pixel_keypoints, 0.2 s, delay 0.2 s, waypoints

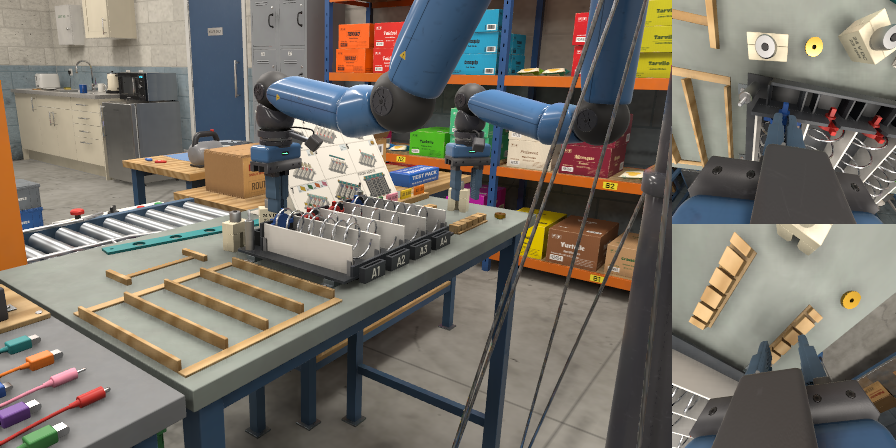R 311 -71 1355, 0 96 27, 98 -5 21, 40. L -117 -37 1126, 0 96 27, 64 -20 75, 7. Base. Camera 1219, 1 -96 -27

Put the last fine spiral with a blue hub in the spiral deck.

R630380500616455500638454500 L440392502445479500438482505 B500500500
